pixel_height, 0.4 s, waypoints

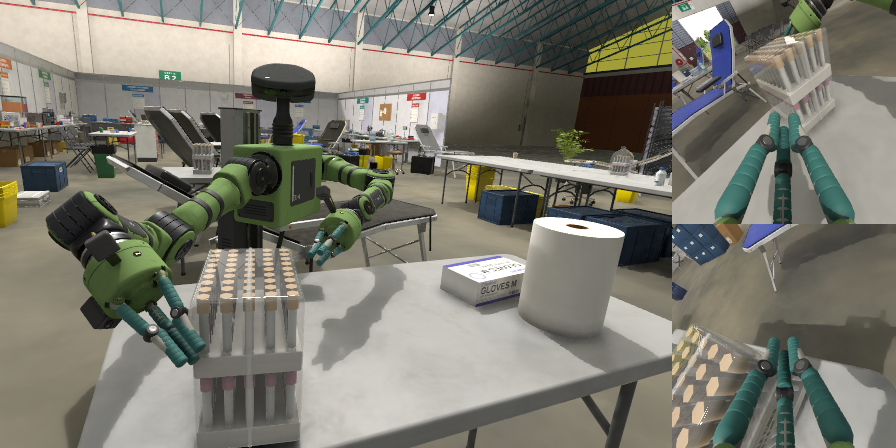R -153 253 385, 73 49 -47, -54 0 -84, 12. L -21 246 710, -35 17 -92, -94 -10 33, 12. Camera 412, 1 25 97, 100 -5 0

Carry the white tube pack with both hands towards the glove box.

R240314158500500500501 L317254166
